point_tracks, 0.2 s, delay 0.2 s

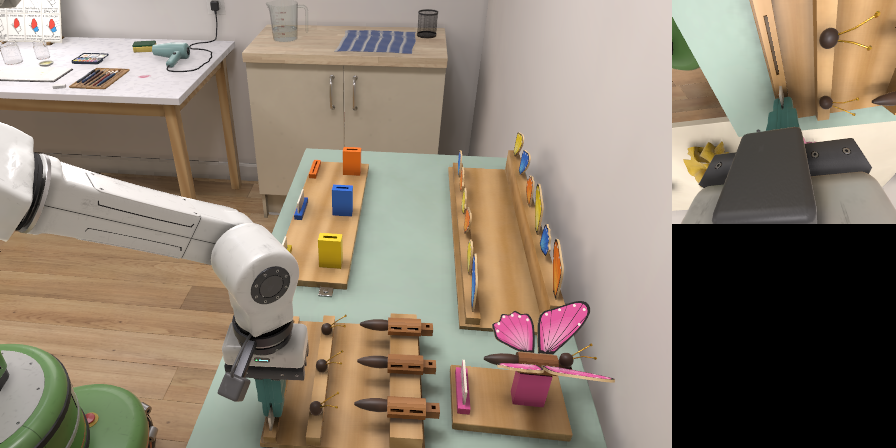R -82 233 729, 2 83 56, 100 3 -8, 2. Base. Camera 638, -2 -83 -56
0: (264.0, 335.6, 0.661)
1: (264.3, 400.8, 0.729)
2: (280.8, 401.7, 0.728)
base: (0.000, 0.000, 0.000)

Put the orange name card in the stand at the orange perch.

0: (261.9, 325.5, 0.651)
1: (263.1, 392.7, 0.719)
2: (278.5, 393.5, 0.717)
